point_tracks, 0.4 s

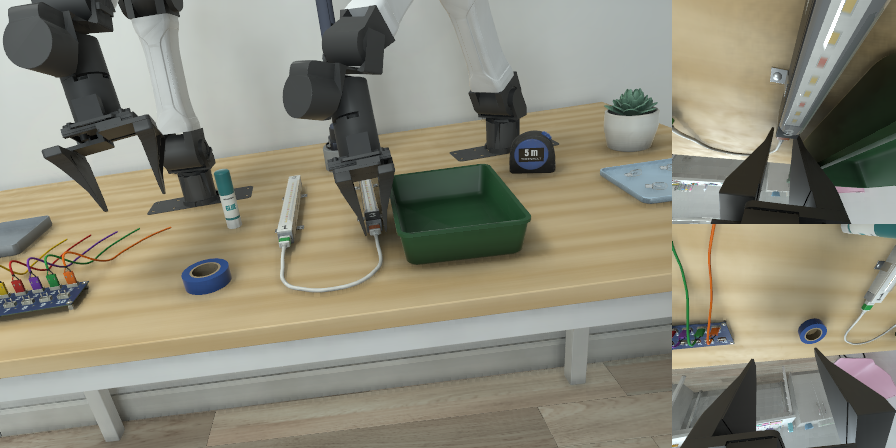R -274 -40 680, 31 95 4, 93 -31 17, 75. L 55 3 715, 19 98 -8, 98 -20 -7, 26. Camera 317, -15 -90 -40
0: (102.3, 108.1, 0.675)
1: (95.9, 204.4, 0.672)
2: (166.7, 183.0, 0.688)
10: (357.1, 143.1, 0.725)
11: (389.6, 221.7, 0.713)
12: (357.7, 228.1, 0.716)

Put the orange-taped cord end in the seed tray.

10: (356.9, 143.1, 0.724)
11: (382.0, 223.3, 0.714)
12: (364.5, 226.8, 0.716)
